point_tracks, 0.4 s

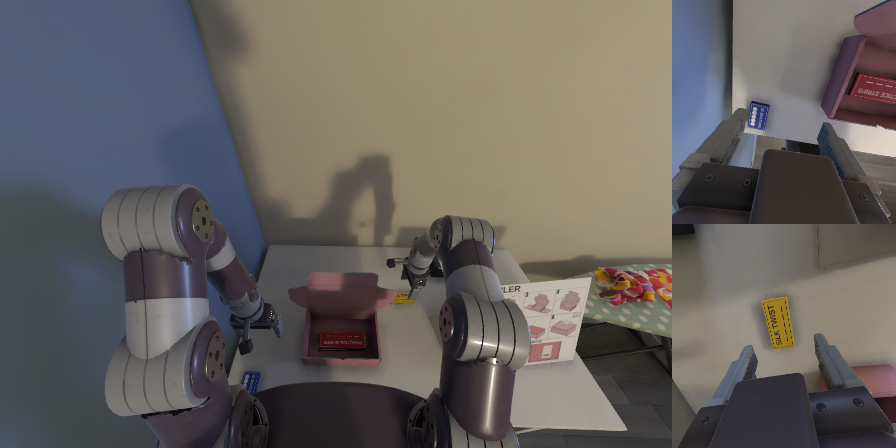R 270 233 868, -1 73 69, 9 68 -72, 75. L -213 305 665, 0 72 69, 100 1 -1, 94. Base. Camera 1650, 0 -72 -69
0: (415.4, 266.3, 0.785)
1: (403.7, 274.9, 0.902)
2: (411.7, 297.3, 0.833)
10: (249.8, 310.8, 0.582)
11: (280.3, 330.6, 0.665)
12: (240.6, 329.9, 0.666)
base: (0.000, 0.000, 0.000)

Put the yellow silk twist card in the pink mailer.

0: (413.6, 269.0, 0.795)
1: (402.0, 276.5, 0.913)
2: (409.9, 299.0, 0.845)
10: (249.7, 311.0, 0.581)
11: (280.2, 330.8, 0.664)
12: (240.5, 330.2, 0.665)
